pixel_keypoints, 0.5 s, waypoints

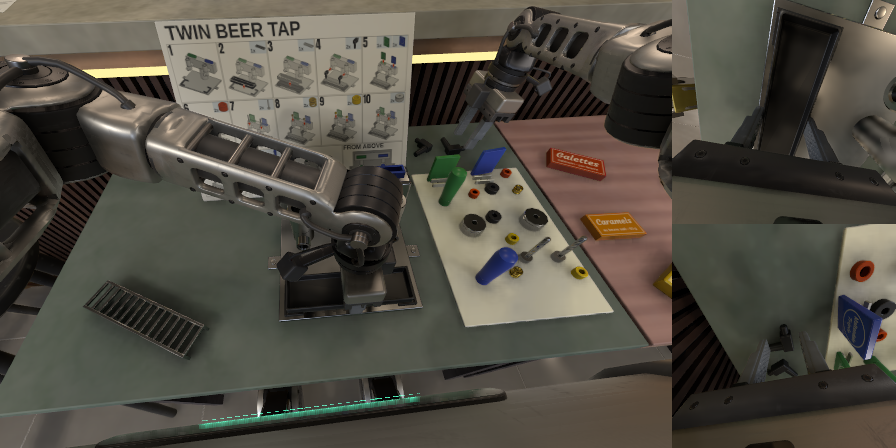R 297 -201 619, -17 59 79, 20 80 -56, 42. L 28 101 429, -1 56 83, -9 -82 56, 55. Base. Head -6 55. Camera 428, 0 -57 -82

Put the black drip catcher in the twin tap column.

R661291499621356499634381499 L522536507512554513520633494 B500500500 E499500
